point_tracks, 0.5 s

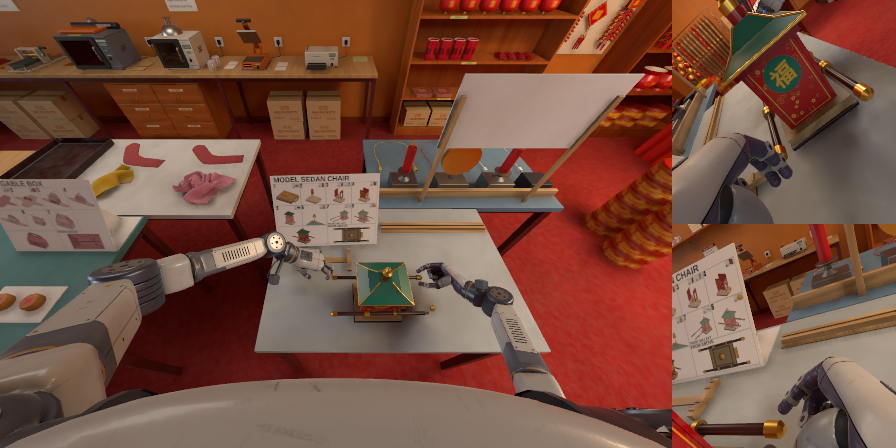R 301 188 791, -86 25 45, 9 -78 62, 19, tips 16 23 124, 16 70 126, 6 44 72, -10 40 64, -21 38 57. L -64 185 801, 14 62 77, -99 9 11, 52, tips 15 -13 124, 23 -80 125, 6 -80 125, -10 -40 66, -21 -39 59. Base. Head 0 51. Camera 1612, 0 -63 -78
0: (457.8, 270.8, 0.737)
1: (421.1, 281.4, 0.779)
2: (419.5, 271.2, 0.803)
3: (0.016, 0.023, 0.124)
4: (0.016, 0.070, 0.126)
5: (0.006, 0.044, 0.072)
6: (-0.010, 0.040, 0.064)
7: (-0.021, 0.038, 0.057)
10: (309.2, 258.1, 0.708)
11: (307.2, 275.5, 0.805)
12: (326.9, 274.1, 0.797)
13: (0.015, -0.013, 0.124)
14: (0.023, -0.080, 0.125)
15: (0.006, -0.080, 0.125)
16: (-0.010, -0.040, 0.066)
17: (-0.021, -0.039, 0.059)
base: (0.000, 0.000, 0.000)
head: (0.001, 0.895)

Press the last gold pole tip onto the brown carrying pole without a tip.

0: (463.6, 270.3, 0.735)
1: (426.7, 281.2, 0.777)
2: (424.8, 271.0, 0.801)
3: (0.016, 0.024, 0.124)
4: (0.015, 0.070, 0.126)
5: (0.006, 0.044, 0.074)
6: (-0.010, 0.040, 0.066)
7: (-0.021, 0.038, 0.059)
10: (305.8, 255.8, 0.697)
11: (304.2, 273.7, 0.793)
12: (324.2, 272.3, 0.786)
13: (0.015, -0.014, 0.124)
